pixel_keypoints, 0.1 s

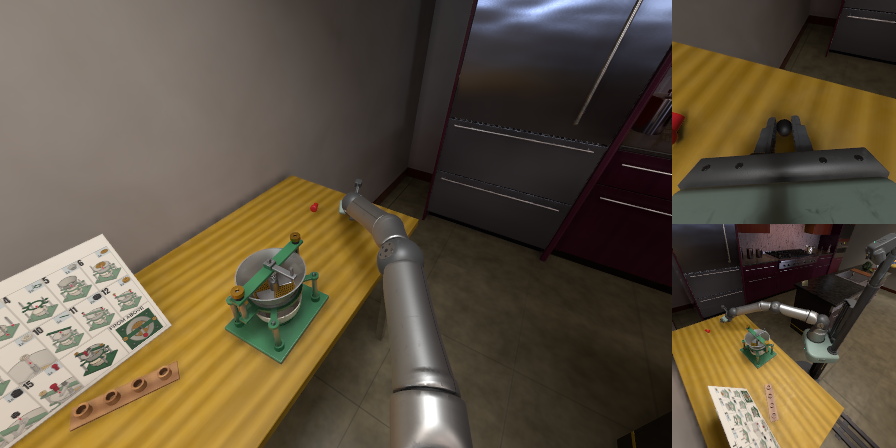R 79 -51 1166, 10 6 99, 99 8 -10, 21. Base. Camera 703, 0 -78 -62

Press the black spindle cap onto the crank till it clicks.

R517474500516479499520480501 B500500500
